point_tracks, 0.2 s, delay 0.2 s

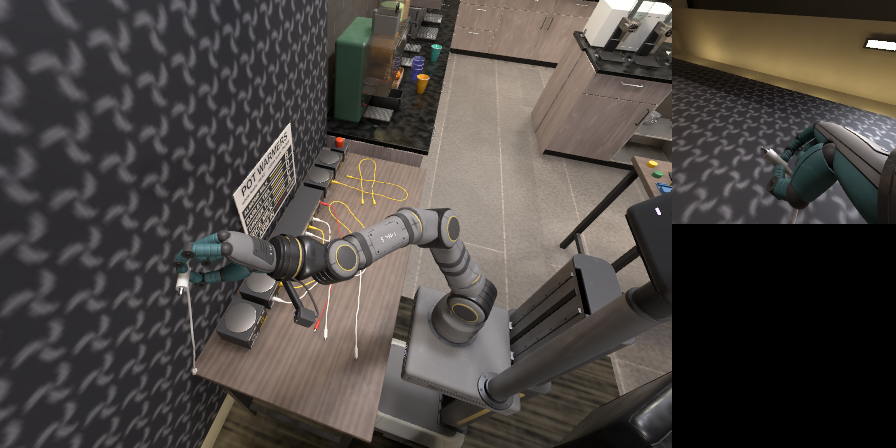R -186 57 362, -95 29 -14, -8 -63 -77, 1, tips 15 29 90, 16 47 91, 6 38 52. Base. Camera 1850, 3 -65 -76
0: (275.9, 240.6, 0.378)
1: (181.1, 275.3, 0.370)
2: (172.5, 266.3, 0.354)
3: (0.015, 0.029, 0.090)
4: (0.016, 0.047, 0.091)
5: (0.006, 0.038, 0.052)
base: (0.000, 0.000, 0.000)

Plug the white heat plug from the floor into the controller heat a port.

0: (272.7, 237.8, 0.370)
1: (174.2, 272.1, 0.359)
2: (165.9, 263.0, 0.344)
3: (0.017, 0.044, 0.082)
4: (0.020, 0.031, 0.079)
